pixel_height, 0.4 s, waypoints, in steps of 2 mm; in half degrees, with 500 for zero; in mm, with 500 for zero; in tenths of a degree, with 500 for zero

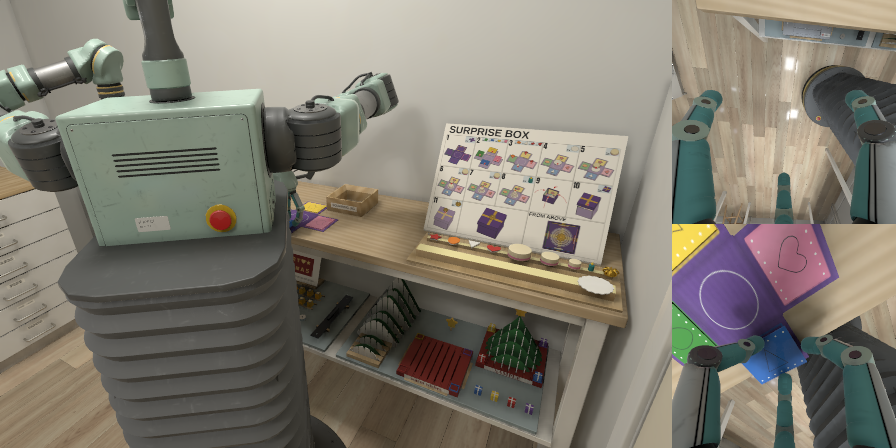R -163 487 1027, 3 100 -3, -5 -3 -100, 51, tips 0 -34 146, 27 15 145, -30 19 146. L -566 287 1044, 0 100 0, 100 0 9, 142, tips 0 82 147, 71 -41 147, -71 -41 147. Base. Camera 1342, -2 44 90, 100 4 0

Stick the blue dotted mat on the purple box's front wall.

R283219426500496501485t500502500i501501500m503497499 L128154528 B500500500
